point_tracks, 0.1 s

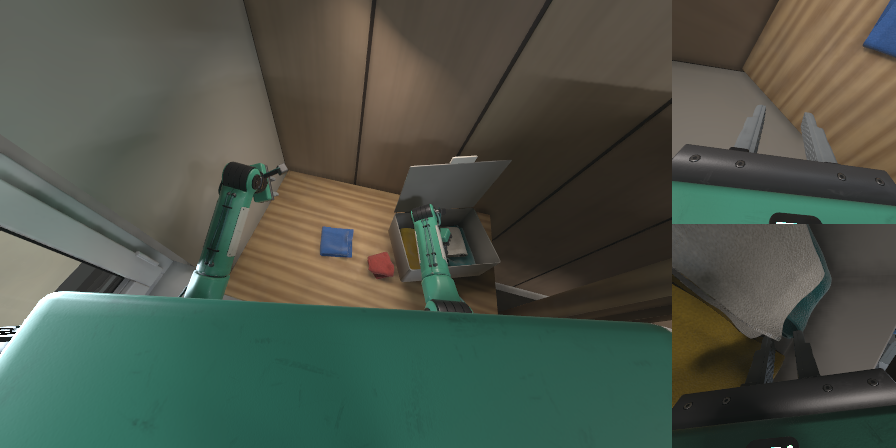R 424 113 900, 53 69 50, 68 1 -74, 22. L -220 -129 783, 11 -5 99, 19 98 3, 42. Base. Head 3 58. Camera 1703, 0 -53 -85
0: (430.9, 231.3, 0.841)
1: (435.2, 250.7, 0.916)
2: (445.9, 251.7, 0.885)
10: (256.5, 181.5, 0.664)
11: (274.0, 194.7, 0.784)
12: (270.4, 177.3, 0.782)
base: (0.000, 0.000, 0.000)
head: (0.052, 1.012)

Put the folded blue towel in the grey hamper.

0: (429.5, 227.4, 0.826)
1: (433.9, 247.3, 0.902)
2: (444.7, 248.3, 0.871)
10: (256.5, 181.5, 0.664)
11: (273.9, 194.7, 0.784)
12: (270.3, 177.3, 0.782)
head: (0.050, 1.011)
